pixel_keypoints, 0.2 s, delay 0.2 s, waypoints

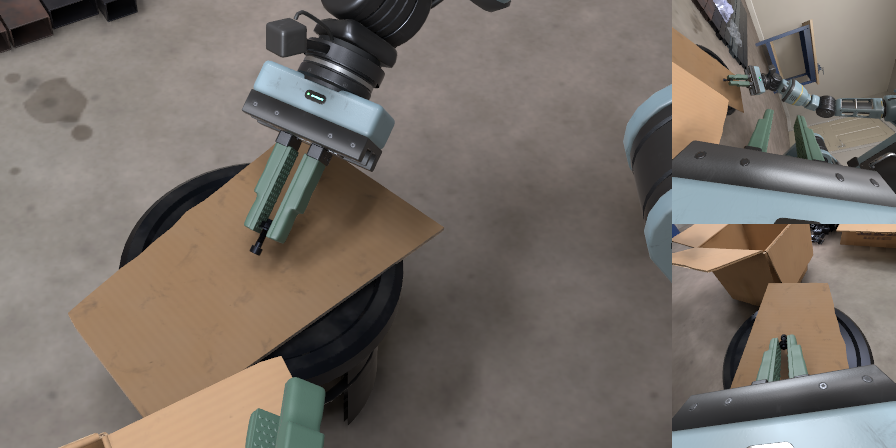R -55 -1 919, -42 91 -3, -86 -39 33, 11. L -27 105 596, 10 -76 65, 50 -52 -69, 30. Camera 889, 1 -65 -76

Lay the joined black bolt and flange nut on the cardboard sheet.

R496320513450524514423505512 L412940501468761501425818501
